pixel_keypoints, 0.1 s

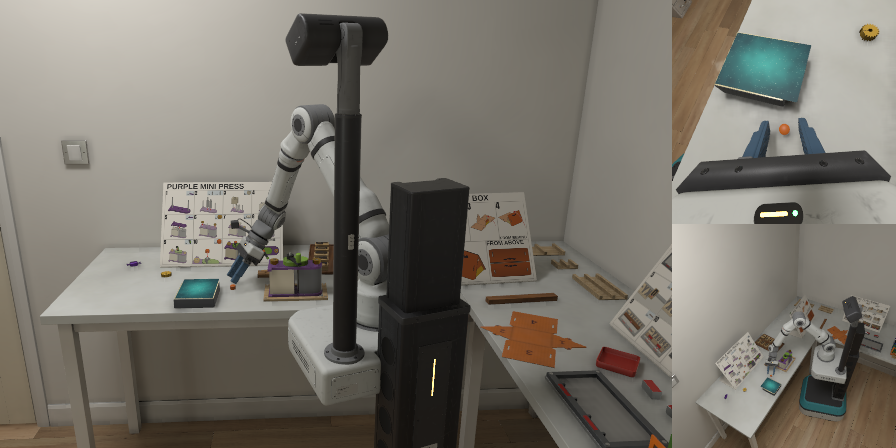R -320 163 1692, -54 84 3, -39 -28 88, 41. Base. Camera 711, 1 -95 -30

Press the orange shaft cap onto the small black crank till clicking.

R417537502 B500500500
